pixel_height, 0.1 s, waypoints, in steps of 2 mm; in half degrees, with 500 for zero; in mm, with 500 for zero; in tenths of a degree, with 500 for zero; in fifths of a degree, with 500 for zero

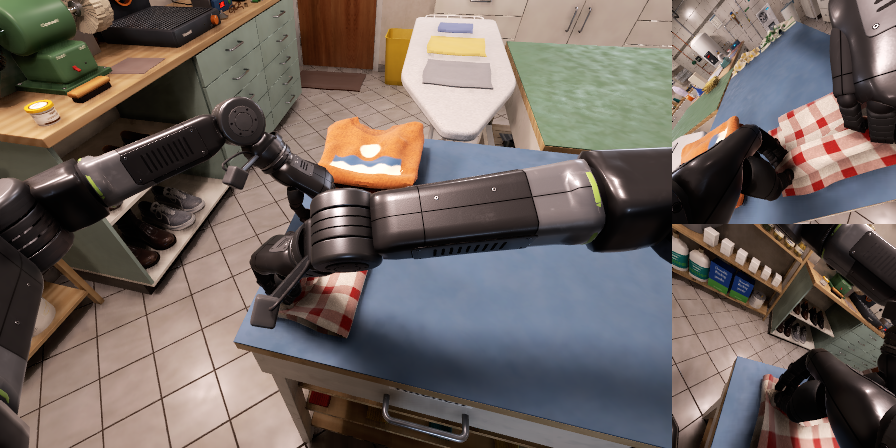R -90 428 263, 0 100 0, -81 0 58, 0, tips 15 42 123, 21 56 125, 4 54 124, -13 52 121, -27 54 109. L -50 430 423, 0 100 0, -100 0 6, 0, tips 16 -41 123, 21 -56 125, 4 -57 125, -13 -52 122, -28 -54 109. Base. Head 14 40. Camera 1318, -2 72 70, 100 2 0

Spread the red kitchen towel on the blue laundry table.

R281295443500499500507t500493501i500501500m500505501r500508500l500506500 L312221444500500500502t499504501i500499500m500498500r500494500l500494500 B500500500 E499501
